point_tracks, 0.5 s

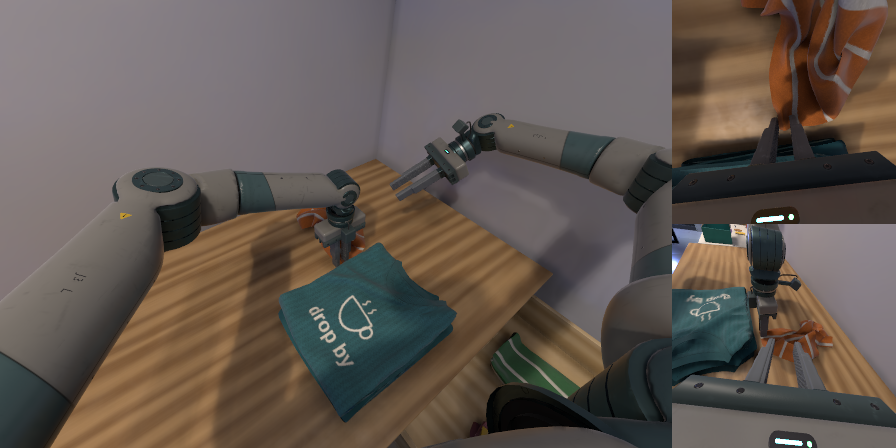R 171 -93 726, -81 51 29, -22 -72 66, 35. L 13 105 772, 1 71 71, 82 -41 39, 21. Base. Head -18 45. Camera 1436, 0 -70 -71
0: (437.2, 163.9, 0.692)
1: (401.0, 195.7, 0.708)
2: (393.4, 183.0, 0.744)
10: (339.5, 230.9, 0.687)
11: (345.2, 255.8, 0.780)
12: (333.9, 262.3, 0.764)
base: (0.000, 0.000, 0.000)
head: (-0.315, 0.785)

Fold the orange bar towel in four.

0: (437.2, 163.9, 0.692)
1: (401.0, 195.6, 0.708)
2: (393.4, 182.9, 0.744)
10: (336.8, 232.7, 0.686)
11: (341.4, 258.5, 0.776)
12: (333.0, 263.2, 0.765)
head: (-0.312, 0.786)
